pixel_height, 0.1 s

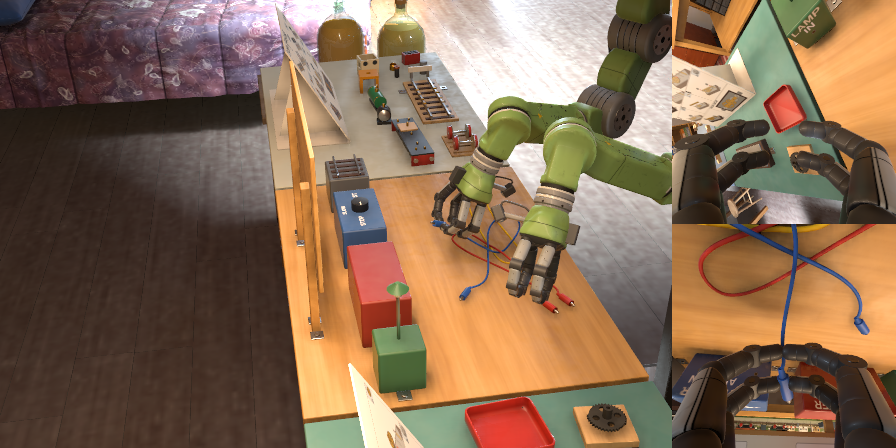R 175 894 1446, -46 88 -9, 26 3 -96, 0, tips 18 -7 131, 18 6 131, -18 11 129, -18 -11 129. L 255 799 1075, -32 79 -52, 32 61 72, 28, tips 18 22 131, 18 -22 131, -18 -22 131, -18 22 131. Base. Camera 970, -3 51 86, 100 5 0

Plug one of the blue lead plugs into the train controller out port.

R435230061499514475500t500517486i500474479m500476483r500524484 L524300171500500500499t500501500i500499500m500499500r500501500
